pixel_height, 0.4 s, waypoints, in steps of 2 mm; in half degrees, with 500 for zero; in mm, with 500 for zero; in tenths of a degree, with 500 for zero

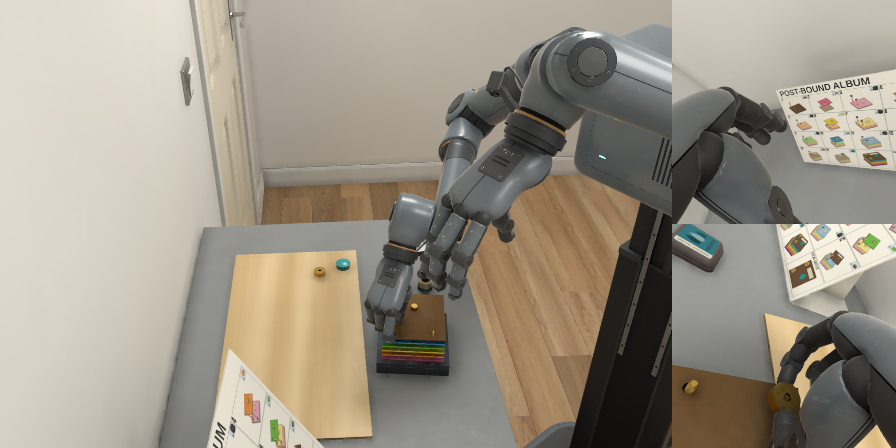R 81 922 958, 1 100 -1, -51 0 -86, 8, tips 15 28 107, 25 62 109, 6 44 65, -13 41 58. L 140 491 636, 0 100 0, 79 0 61, 96, tips 17 13 122, 29 -106 123, 6 -107 125, -18 -107 121. Base. Camera 1858, -2 58 82, 100 3 0

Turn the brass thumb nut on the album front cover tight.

R392331468500513500492t506519491i499483490m500501499r500500500 L470252684 B500500500
